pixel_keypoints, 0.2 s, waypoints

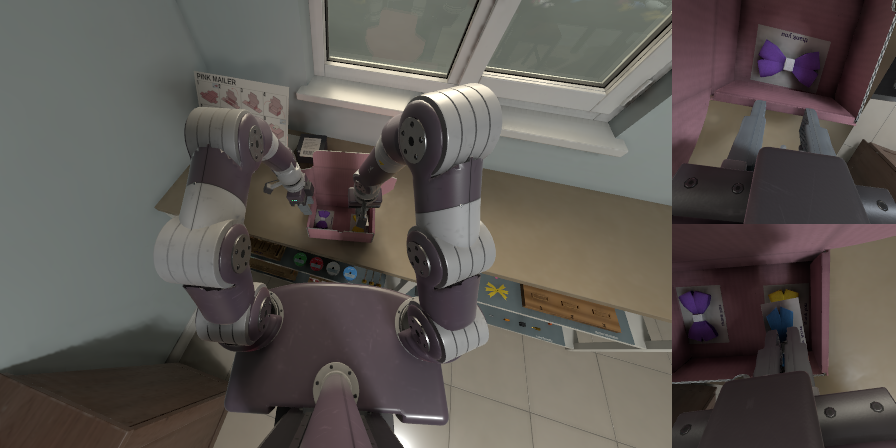R 85 -50 750, 2 27 96, 100 -2 -1, 8. L -98 -62 794, 21 49 85, -8 87 -48, 36. Base. Camera 756, 0 -49 -87

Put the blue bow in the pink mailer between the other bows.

R505446515502471510507472510 L458441502469482502472463502 B500500500
